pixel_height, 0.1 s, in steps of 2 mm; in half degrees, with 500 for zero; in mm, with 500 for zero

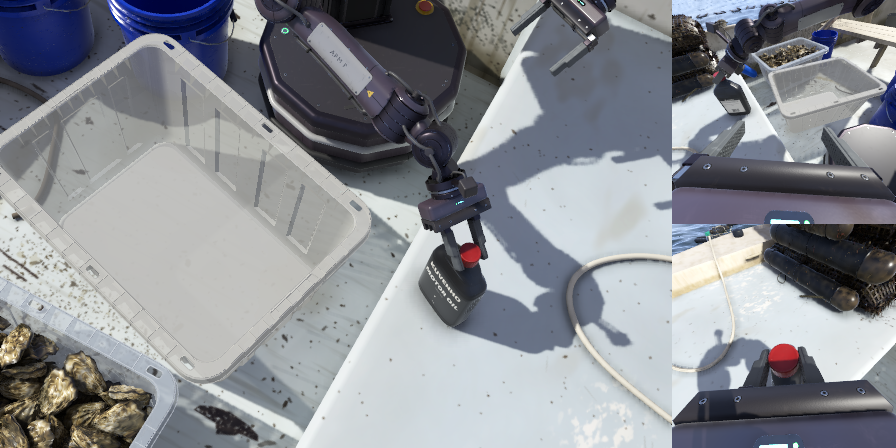R 344 1245 564, 37 61 -70, -88 0 -47, 38. L 477 1153 952, -72 51 -48, -47 16 87, 110. Camera 1857, 8 89 44, 100 -9 0

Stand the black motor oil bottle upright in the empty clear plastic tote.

R465253309500500500490 L536047352500500500500
